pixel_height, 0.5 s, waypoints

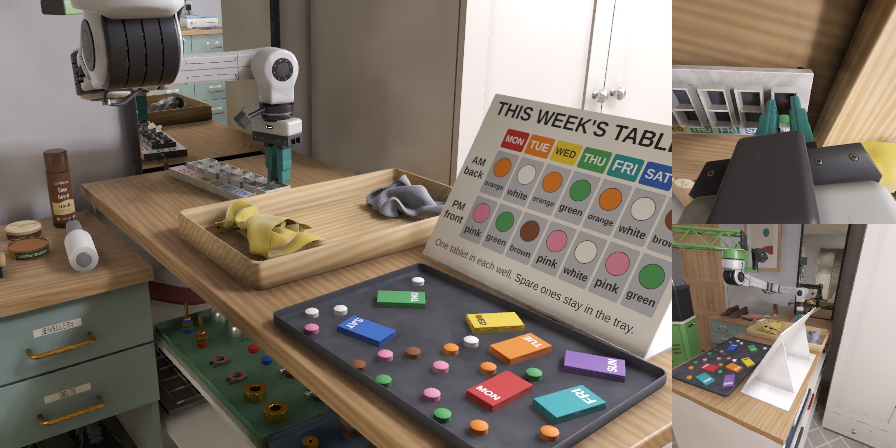R -120 406 1414, 0 100 0, 82 0 -57, 17. Base. Camera 464, 0 34 94, 100 0 0

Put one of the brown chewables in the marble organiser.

R278179049500500500513 B500500500
